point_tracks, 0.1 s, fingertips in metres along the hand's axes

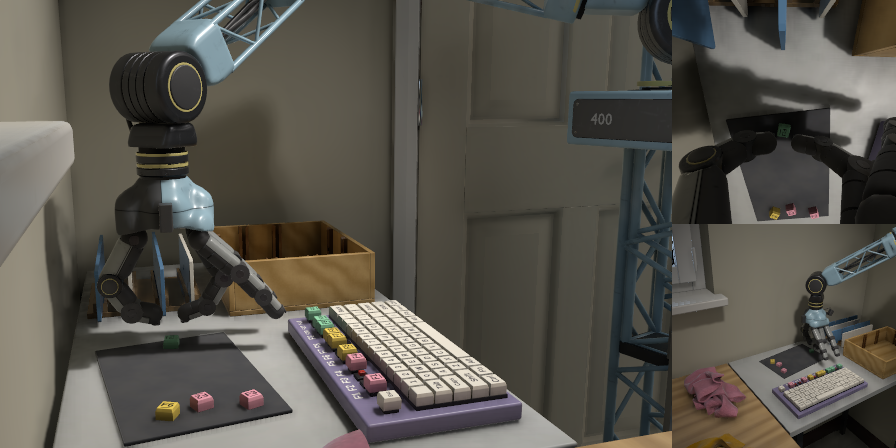R -202 116 844, 0 98 19, 97 -5 25, 17, tips 0 -21 158, 30 124 157, 0 19 160, -30 125 157. Base. Camera 306, 0 -98 -18
0: (164.6, 221.6, 0.822)
1: (153.9, 319.8, 0.840)
2: (184.8, 317.2, 0.849)
3 thumb: (0.000, -0.021, 0.158)
4 index: (0.030, 0.124, 0.157)
5 middle: (0.000, 0.019, 0.160)
6 ring: (-0.030, 0.125, 0.157)
base: (0.000, 0.000, 0.000)

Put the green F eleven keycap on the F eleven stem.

0: (165.1, 230.5, 0.821)
1: (154.6, 328.1, 0.841)
2: (185.3, 326.5, 0.846)
